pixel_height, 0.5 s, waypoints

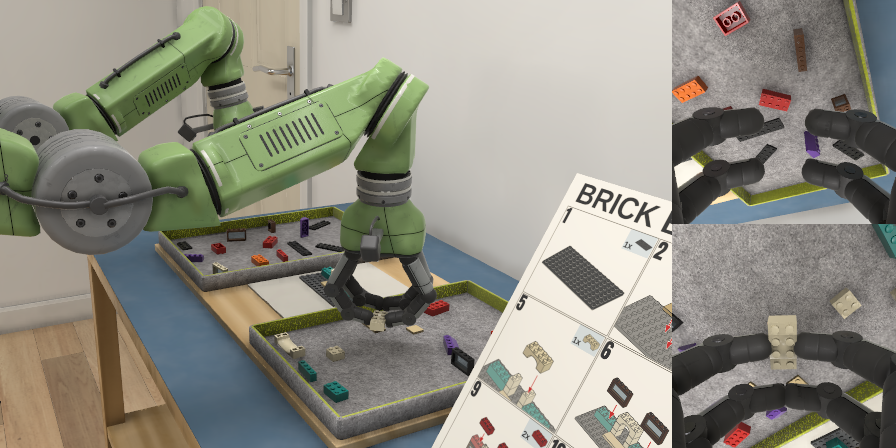R 57 368 788, 2 100 7, -98 0 20, 11, tips 18 -14 130, 18 13 130, -18 6 130, -18 -5 130. L -126 323 1162, 24 97 1, -3 0 100, 24, tips 19 20 130, 18 -20 131, -18 -20 131, -18 20 131. Base. Camera 425, 0 31 95, 100 -1 0

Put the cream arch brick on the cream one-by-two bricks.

R344268055500443500489t500506497i500492496m500493496r500507496 L255193101500500500501t500500500i500499500m500500500r500500500 B500500500
